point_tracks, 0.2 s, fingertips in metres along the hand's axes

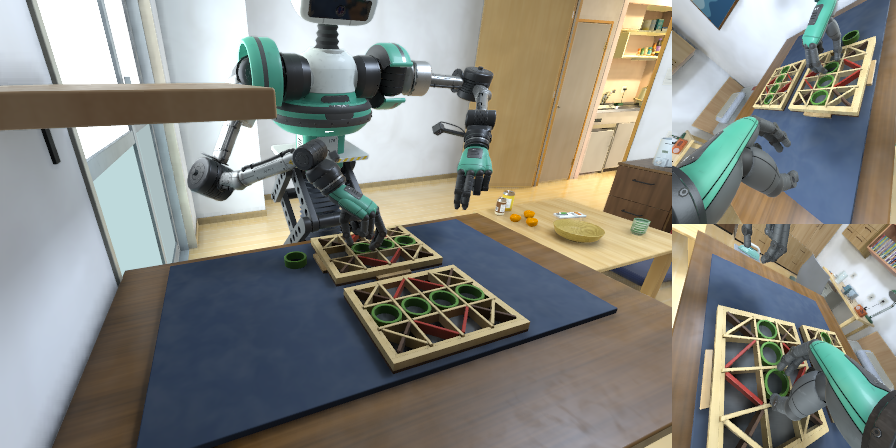R 56 39 744, 2 92 39, 96 9 -27, 36, tips 15 22 124, 24 74 126, 6 74 126, -10 40 66, -22 39 60. L 318 -57 836, -2 94 33, 37 -30 88, 37, tips 15 -21 124, 24 -73 126, 6 -73 125, -10 -40 66, -21 -39 60. Base. Camera 384, -1 -92 -40
0: (360.4, 189.2, 0.697)
1: (347.9, 239.1, 0.752)
2: (372.4, 241.7, 0.737)
3 thumb: (0.015, 0.022, 0.124)
4 index: (0.024, 0.074, 0.126)
5 middle: (0.006, 0.074, 0.126)
6 ring: (-0.010, 0.040, 0.066)
7 little: (-0.022, 0.039, 0.060)
10: (468.1, 152.2, 0.796)
11: (461.1, 197.7, 0.860)
12: (460.4, 203.2, 0.811)
13 thumb: (0.015, -0.021, 0.124)
14 index: (0.024, -0.073, 0.126)
15 middle: (0.006, -0.073, 0.125)
16 ring: (-0.010, -0.040, 0.066)
17 little: (-0.021, -0.039, 0.060)
base: (0.000, 0.000, 0.000)

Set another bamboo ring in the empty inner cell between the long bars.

0: (354.8, 182.3, 0.688)
1: (338.8, 233.2, 0.744)
2: (371.1, 235.9, 0.727)
3 thumb: (0.015, 0.012, 0.124)
4 index: (0.024, 0.083, 0.126)
5 middle: (0.006, 0.083, 0.126)
6 ring: (-0.011, 0.040, 0.066)
7 little: (-0.021, 0.039, 0.060)
10: (468.3, 152.1, 0.795)
11: (461.3, 197.7, 0.860)
12: (460.5, 203.1, 0.810)
14 index: (0.024, -0.073, 0.125)
16 ring: (-0.010, -0.040, 0.067)
17 little: (-0.021, -0.039, 0.059)
